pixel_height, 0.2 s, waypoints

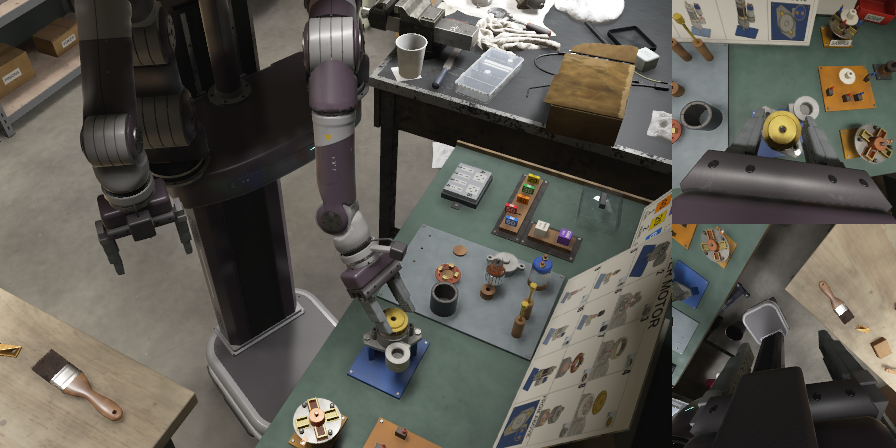R -308 764 666, 0 100 0, -93 0 -37, 94. L 71 993 700, 44 79 -43, -69 -1 -73, 53. Base. Camera 1119, -3 73 68, 100 4 0

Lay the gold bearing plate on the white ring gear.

R152252354 L394317122500500500496 B500500500
